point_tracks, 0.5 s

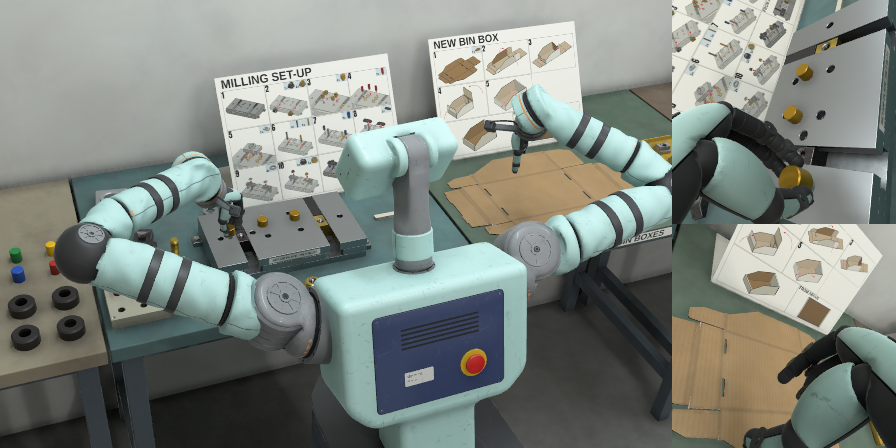R 375 -132 1759, -4 80 60, 26 -58 78, 29, tips 13 11 104, 13 68 105, 5 36 62. L -209 8 1672, -4 80 60, -36 54 -76, 15, tips 13 -25 104, 20 -51 105, 5 -53 105. Base. Camera 1135, 4 -80 -60
0: (525.9, 108.6, 1.687)
1: (514.6, 165.5, 1.740)
2: (516.7, 153.2, 1.779)
3: (0.013, 0.011, 0.104)
4: (0.013, 0.068, 0.105)
5: (0.005, 0.036, 0.062)
10: (227.3, 176.4, 1.601)
11: (225.4, 232.0, 1.659)
12: (233.4, 222.4, 1.685)
13: (0.013, -0.025, 0.104)
14: (0.020, -0.051, 0.105)
15: (0.005, -0.053, 0.105)
base: (0.000, 0.000, 0.000)

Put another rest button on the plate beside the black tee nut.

0: (526.2, 108.7, 1.687)
1: (514.7, 165.5, 1.741)
2: (516.9, 153.3, 1.779)
5: (0.005, 0.037, 0.062)
10: (266.3, 165.7, 1.664)
11: (264.0, 217.3, 1.729)
12: (269.3, 212.3, 1.743)
13: (0.013, -0.036, 0.100)
14: (0.019, -0.045, 0.103)
15: (0.005, -0.046, 0.103)
